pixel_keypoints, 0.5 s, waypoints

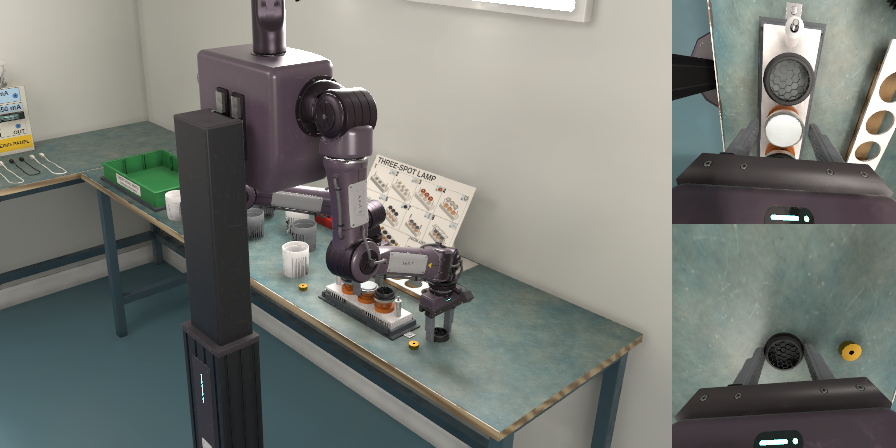R 265 279 1888, -1 92 40, -76 25 -60, 56. L 86 167 1976, 0 92 40, 75 -26 60, 71. Base. Camera 1018, 0 -92 -40

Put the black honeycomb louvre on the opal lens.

R605563485611619484593631487 L525505498532561493516570503 B500500500
